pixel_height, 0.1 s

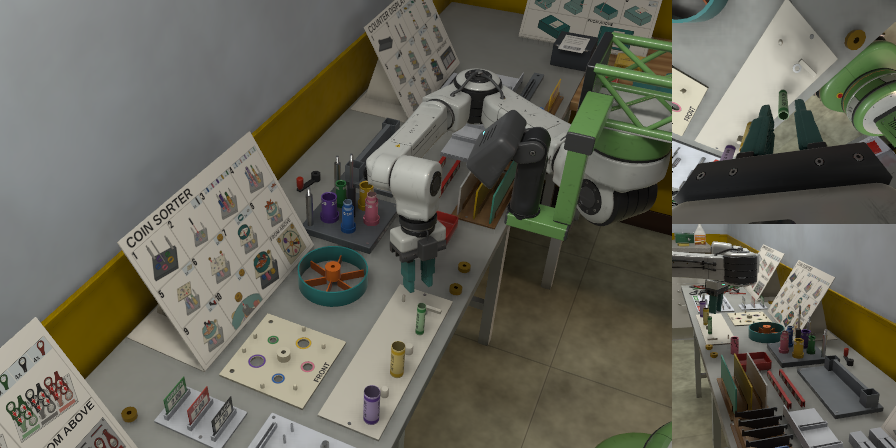R 149 980 1060, 5 99 -11, 91 0 42, 29. Base. Camera 1098, -1 62 78, 100 1 0

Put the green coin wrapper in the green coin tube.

R421289117498500499500 B500500500
